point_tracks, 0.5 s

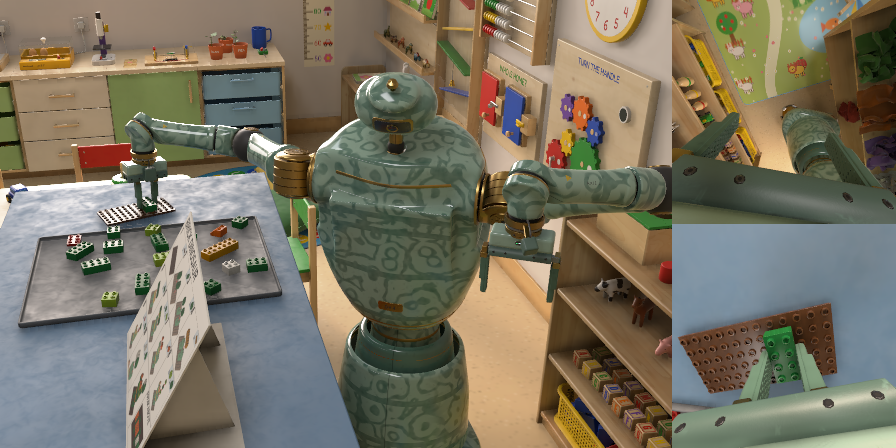R -523 -59 2155, -4 91 40, 84 -19 51, 31. L 335 121 1445, 0 90 43, -95 -14 30, 110. Base. Camera 893, 0 -90 -43
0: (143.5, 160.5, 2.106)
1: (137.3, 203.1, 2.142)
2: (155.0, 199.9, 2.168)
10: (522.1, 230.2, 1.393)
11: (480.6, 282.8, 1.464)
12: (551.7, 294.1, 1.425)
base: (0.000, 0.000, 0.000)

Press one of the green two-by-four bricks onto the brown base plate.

0: (142.8, 166.2, 2.111)
1: (143.1, 207.5, 2.156)
2: (150.1, 206.0, 2.166)
10: (522.1, 230.3, 1.393)
11: (480.6, 282.9, 1.464)
12: (551.6, 294.2, 1.425)
